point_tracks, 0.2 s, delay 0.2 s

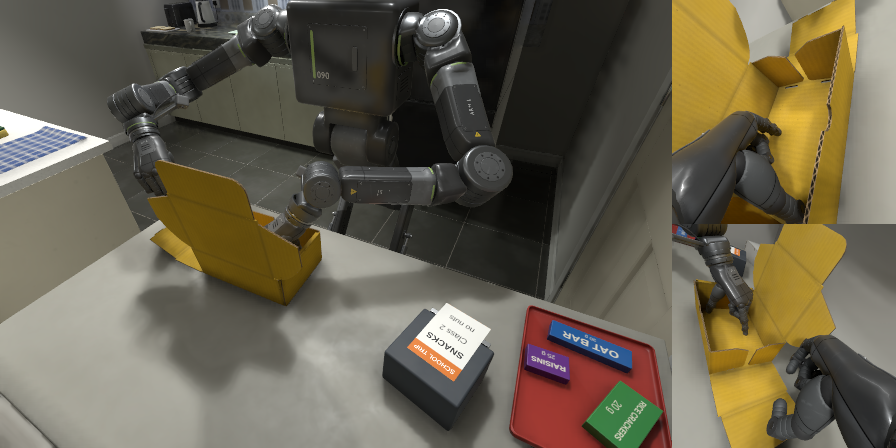R -346 -63 772, 28 80 54, 31 45 -83, 20, tips 16 22 107, 17 71 106, 6 44 72, -10 40 64, -21 39 58. L -128 89 744, 2 79 61, 97 -16 18, 72, tips 15 13 123, 16 -103 124, 6 -43 74, -10 -40 66, -21 -39 60. Base. Camera 537, -3 -79 -62
0: (150.5, 145.6, 0.707)
1: (181.2, 191.3, 0.789)
2: (180.1, 198.3, 0.755)
3: (0.016, 0.022, 0.107)
4: (0.017, 0.071, 0.106)
5: (0.006, 0.044, 0.072)
6: (-0.010, 0.040, 0.064)
7: (-0.021, 0.039, 0.058)
10: (268.2, 220.2, 0.671)
11: (296.9, 260.6, 0.753)
12: (254.4, 268.4, 0.736)
13: (0.015, 0.013, 0.123)
14: (0.016, -0.103, 0.124)
15: (0.006, -0.043, 0.074)
16: (-0.010, -0.040, 0.066)
17: (-0.021, -0.039, 0.060)
base: (0.000, 0.000, 0.000)

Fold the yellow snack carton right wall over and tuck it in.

0: (144.2, 148.4, 0.712)
1: (170.3, 194.1, 0.797)
2: (175.1, 200.3, 0.762)
3: (0.016, 0.018, 0.106)
4: (0.016, 0.076, 0.107)
5: (0.006, 0.044, 0.075)
6: (-0.009, 0.040, 0.066)
7: (-0.021, 0.039, 0.060)
10: (270.0, 225.0, 0.680)
11: (295.5, 264.5, 0.760)
12: (260.5, 271.4, 0.747)
13: (0.017, -0.004, 0.127)
14: (0.017, -0.091, 0.127)
17: (-0.022, -0.039, 0.059)
